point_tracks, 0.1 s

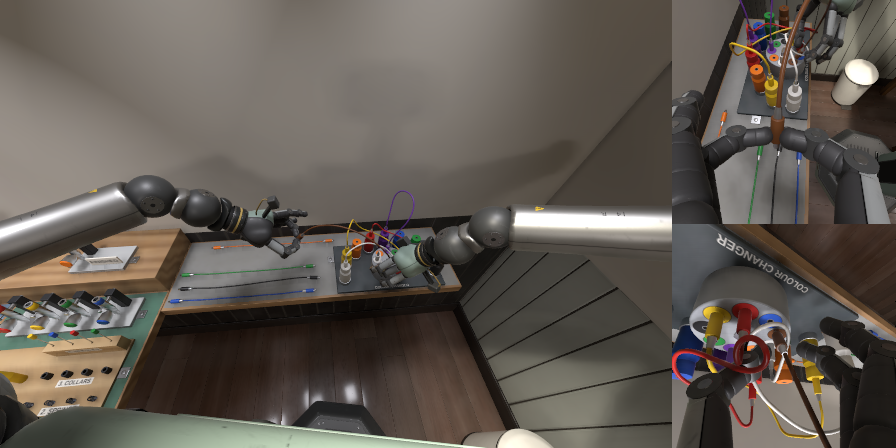R 151 121 665, -39 34 86, -71 48 -51, 23, tips 0 -21 145, 23 41 147, 0 19 146, -23 41 147. L -94 44 589, 77 33 55, 14 75 -64, 5, tips 0 6 129, 23 -79 145, 0 -17 130, -23 -89 140. Base. Camera 1513, 0 -69 -72
0: (415.4, 256.1, 0.562)
1: (391.3, 260.7, 0.676)
2: (382.5, 269.2, 0.654)
3: (0.000, -0.021, 0.145)
4: (0.023, 0.041, 0.147)
5: (0.000, 0.019, 0.146)
6: (-0.023, 0.041, 0.147)
10: (253.3, 225.2, 0.524)
11: (298.6, 244.1, 0.581)
12: (298.2, 236.3, 0.597)
13: (0.000, 0.006, 0.129)
14: (0.023, -0.079, 0.145)
15: (0.000, -0.017, 0.130)
16: (-0.023, -0.089, 0.140)
base: (0.000, 0.000, 0.000)

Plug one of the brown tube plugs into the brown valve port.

0: (415.4, 256.2, 0.562)
1: (390.3, 261.6, 0.673)
2: (383.4, 268.2, 0.656)
3: (0.000, -0.012, 0.145)
4: (0.023, 0.042, 0.147)
5: (0.000, 0.013, 0.147)
10: (253.2, 225.3, 0.524)
11: (298.5, 243.4, 0.583)
12: (298.2, 237.1, 0.595)
13: (0.000, -0.011, 0.116)
14: (0.023, -0.080, 0.145)
15: (0.000, 0.010, 0.112)
